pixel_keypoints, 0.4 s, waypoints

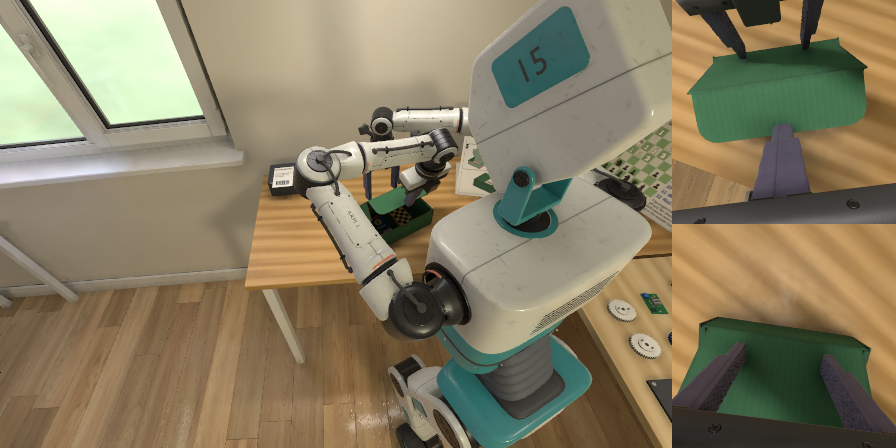R 152 -113 1129, 9 67 74, 88 -41 26, 90. L 215 -68 992, -8 41 91, 87 -41 26, 0. Base. Camera 1648, -9 -67 -74

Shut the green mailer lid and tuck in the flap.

R545408501531460501558442501 L583442521573470519569474519 B500500500
